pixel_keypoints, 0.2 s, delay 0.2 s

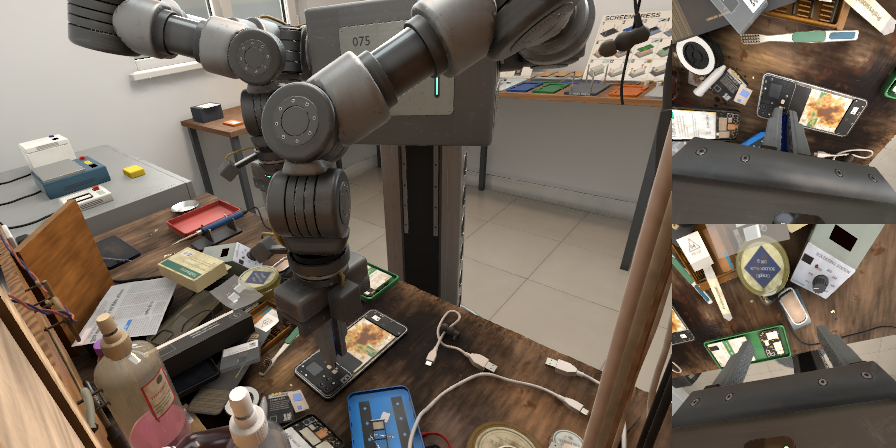R -82 5 724, 11 88 47, -68 -27 68, 88. L -4 161 517, 11 88 46, 70 -40 60, 8. Base. Camera 425, -11 -88 -47

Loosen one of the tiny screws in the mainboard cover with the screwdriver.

R442409500 L485572502496678502498695501 B500500500
